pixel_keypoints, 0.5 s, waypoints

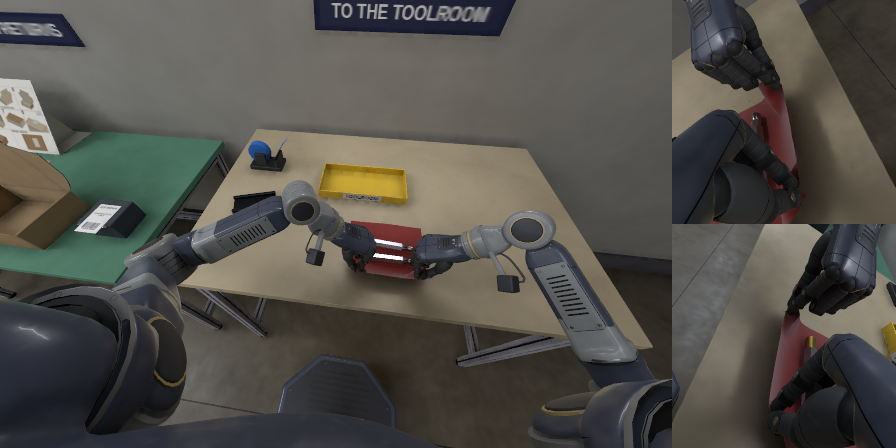R 206 124 549, -7 67 74, -94 -28 16, 0, tips 14 39 125, 16 52 126, 6 45 66, -10 41 59, -21 40 54. L 55 106 564, 4 68 73, -100 4 2, 0, tips 14 -38 126, 17 -51 126, 6 -44 66, -10 -42 59, -22 -40 54. Base. Head 9 53. Camera 568, 0 -60 -80

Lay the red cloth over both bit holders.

R602452603590518542582514543t501509497i501492497m500500500r500500500l501499501 L526440599520504541528505542t501490497i501507498m500500500r500501500l500500500 B500500500
